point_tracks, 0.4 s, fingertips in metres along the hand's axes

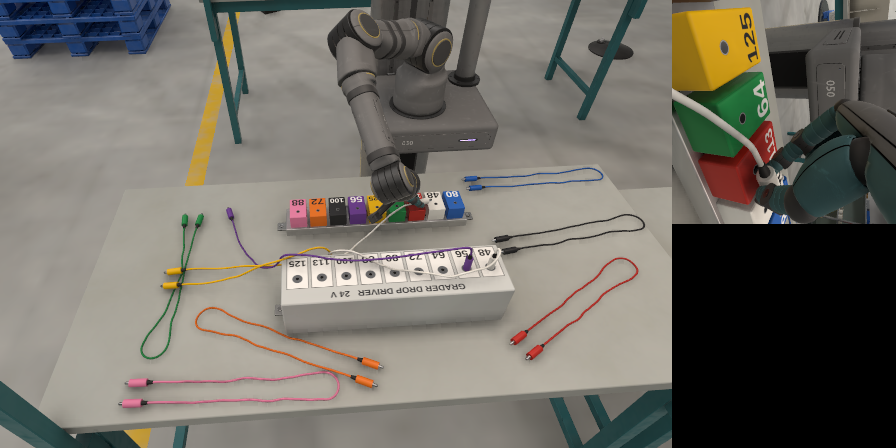R 186 -56 990, 59 48 65, -15 -73 67, 4, tips 12 24 104, 16 44 105, 6 37 54. Base. Camera 748, -1 -69 -72
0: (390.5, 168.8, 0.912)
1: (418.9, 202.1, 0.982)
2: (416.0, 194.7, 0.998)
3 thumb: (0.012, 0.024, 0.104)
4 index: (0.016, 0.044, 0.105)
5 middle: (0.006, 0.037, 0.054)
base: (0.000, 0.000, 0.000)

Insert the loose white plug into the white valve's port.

0: (391.8, 157.2, 0.891)
1: (420.4, 191.4, 0.962)
2: (417.9, 185.3, 0.976)
3 thumb: (0.016, 0.032, 0.102)
4 index: (0.015, 0.036, 0.103)
5 middle: (0.006, 0.038, 0.053)
